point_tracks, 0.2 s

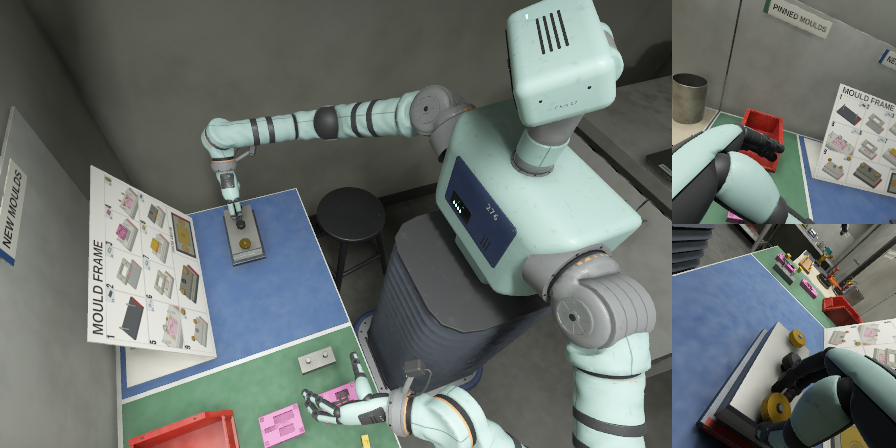R -275 -43 1031, -4 59 81, 17 80 -57, 28, tips 13 19 105, 20 60 106, 5 60 105. L -8 256 622, -51 -36 78, 79 -55 26, 81, tips 13 10 103, 18 -89 104, 3 -89 105. Base. Camera 1682, 4 -59 -81
0: (228.0, 178.0, 0.934)
1: (236.0, 200.9, 1.045)
2: (236.2, 214.4, 1.017)
3: (0.013, 0.019, 0.105)
4: (0.020, 0.060, 0.106)
5: (0.005, 0.060, 0.105)
10: (372.2, 432.7, 0.528)
11: (353.7, 356.0, 0.635)
12: (306.1, 395.6, 0.609)
13: (0.013, 0.010, 0.103)
14: (0.018, -0.089, 0.104)
15: (0.003, -0.089, 0.105)
base: (0.000, 0.000, 0.000)

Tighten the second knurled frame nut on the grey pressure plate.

0: (227.2, 178.0, 0.933)
1: (233.3, 204.1, 1.037)
2: (237.7, 211.1, 1.023)
3: (0.013, 0.025, 0.105)
4: (0.020, 0.054, 0.106)
5: (0.005, 0.055, 0.105)
10: (372.2, 433.0, 0.528)
11: (353.7, 356.2, 0.635)
12: (306.1, 395.7, 0.609)
